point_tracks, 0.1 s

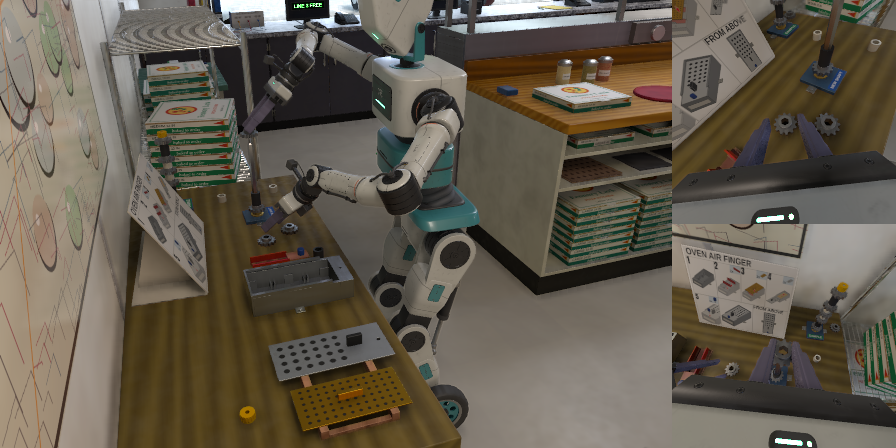R -270 -300 1694, -65 74 15, -30 -43 85, 29. L -188 -3 1634, -57 47 67, 54 -40 74, 50. Base. Camera 818, -3 -89 -46
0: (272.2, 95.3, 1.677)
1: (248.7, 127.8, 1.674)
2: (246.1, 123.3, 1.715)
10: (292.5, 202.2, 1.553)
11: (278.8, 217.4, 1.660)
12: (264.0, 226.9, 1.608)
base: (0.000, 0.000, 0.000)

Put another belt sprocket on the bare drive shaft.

0: (272.4, 97.7, 1.680)
1: (248.6, 129.7, 1.681)
2: (246.6, 126.1, 1.714)
10: (292.5, 202.0, 1.553)
11: (278.8, 217.4, 1.660)
12: (264.0, 226.9, 1.608)
